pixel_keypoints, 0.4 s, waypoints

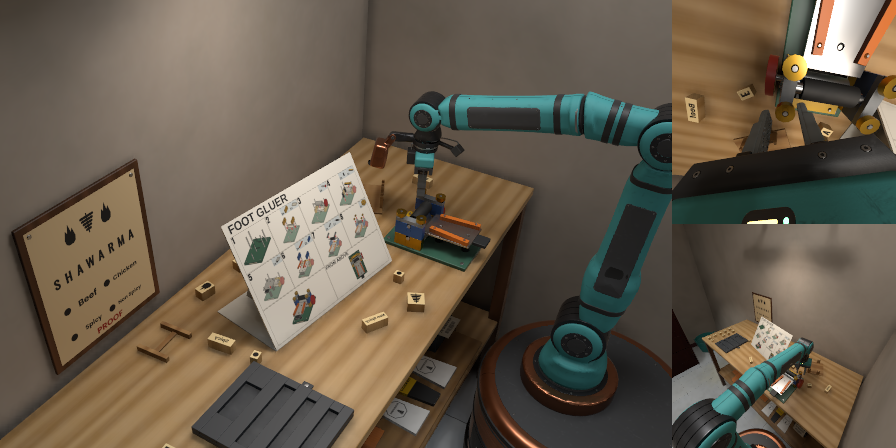R 228 -97 1856, -2 81 58, -13 57 -81, 36. Base. Camera 1110, 2 -81 -58

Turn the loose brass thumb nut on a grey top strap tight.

R588386500576438496592451504
